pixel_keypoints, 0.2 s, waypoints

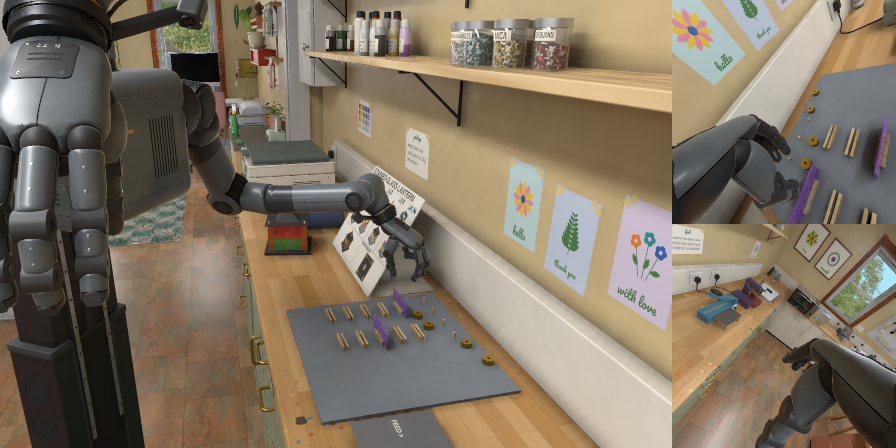R -160 15 358, 0 94 33, 19 32 -93, 96, tips 17 -13 122, 29 106 123, 6 107 125, -18 107 121. L 167 119 1315, -1 94 33, -94 -12 33, 36, tips 17 -20 123, 26 -73 125, 6 -73 125, -13 -40 67. Base. Camera 660, 0 -95 -32

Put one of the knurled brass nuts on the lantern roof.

R230251500t500500500 L583528478570593483591602474t500500500i500501500m500500500r500500501 B500500500
